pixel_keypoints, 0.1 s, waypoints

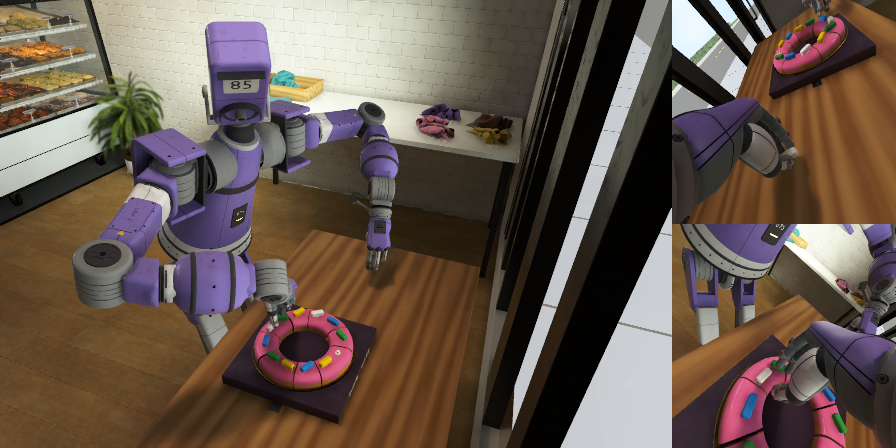R -138 215 1082, -5 84 54, 12 -53 84, 24, tips 15 27 124, 24 66 125, 6 66 125, -10 40 66. L 104 118 1347, -5 86 51, 3 -51 86, 7, tips 14 -35 124, 24 -57 125, 6 -57 125, -10 -43 56. Base. Camera 855, 3 -86 -51

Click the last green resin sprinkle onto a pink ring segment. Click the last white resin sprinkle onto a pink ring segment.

R433582477431652478439634478t500499500i500501500m500500500r500500499 L540522451535574450537579455t502476490i498513494m499514493r500501500 B500500500
